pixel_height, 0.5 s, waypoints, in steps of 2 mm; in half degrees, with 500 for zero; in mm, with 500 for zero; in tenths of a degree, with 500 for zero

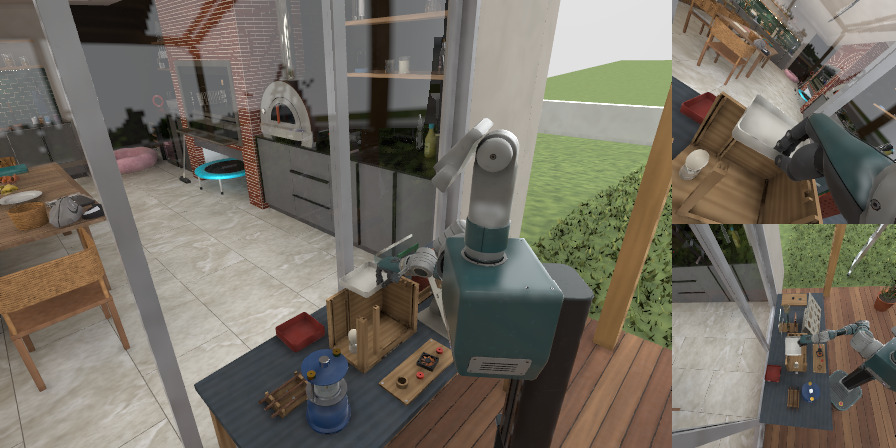R 125 766 1120, -19 94 27, -61 -33 72, 0, tips 15 42 124, 25 52 126, 7 54 126, -10 43 56, -22 42 51. Base. Camera 1803, -2 43 90, 100 5 0

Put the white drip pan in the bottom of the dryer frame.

R393284512502500501500t508535481i492477488m497478486r500500500l501499500 B500500500
